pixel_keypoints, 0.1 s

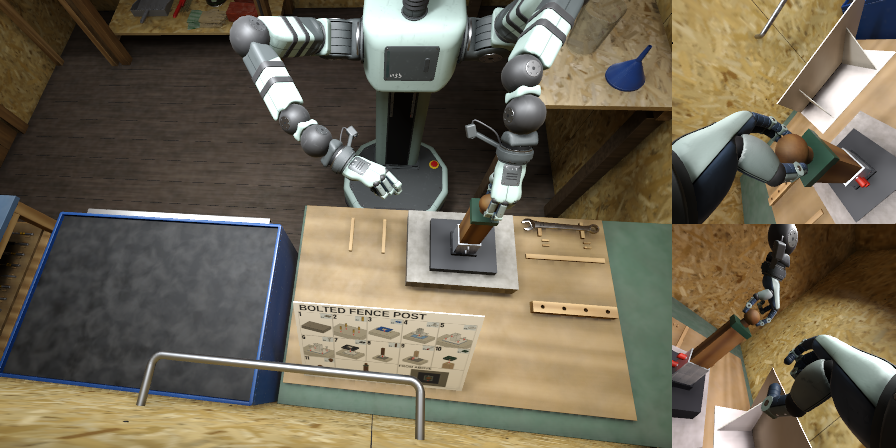R 122 -68 864, 57 61 55, 59 16 -79, 20, tips 14 17 90, 14 62 92, 5 36 62, -8 34 56. L 334 -45 828, 9 38 92, 13 -92 36, 35, tips 14 -15 105, 20 -63 105, 5 -63 105, -8 -34 51. Base. Camera 1136, -9 -38 -92

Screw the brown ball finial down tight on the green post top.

R524397500547452497558455503t500500500m500500500r500500499 L671427498656457493648478504t499488498i499508499m500506499r500500498 B500500500
